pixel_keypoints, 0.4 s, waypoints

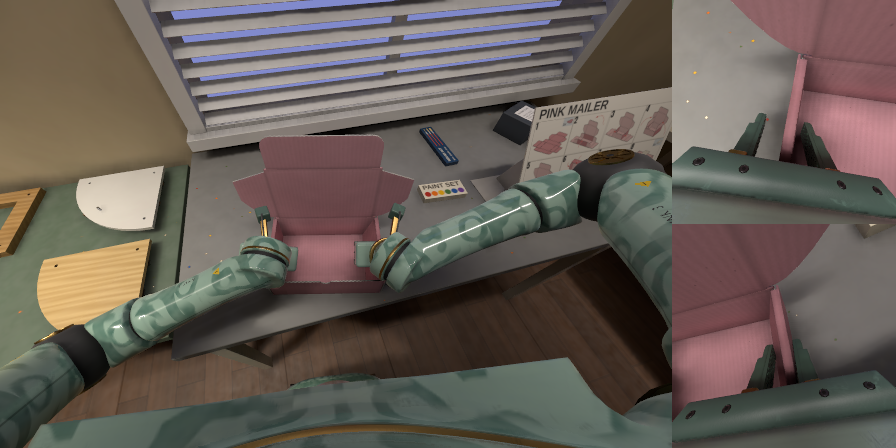R 90 59 591, -4 0 100, 100 0 4, 25. L -153 69 597, -19 4 98, 98 11 18, 49. Base. Head -6 56. Camera 563, 0 -56 -83

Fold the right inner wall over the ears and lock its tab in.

R548549534531540529547540526 L433552519450545515422541514
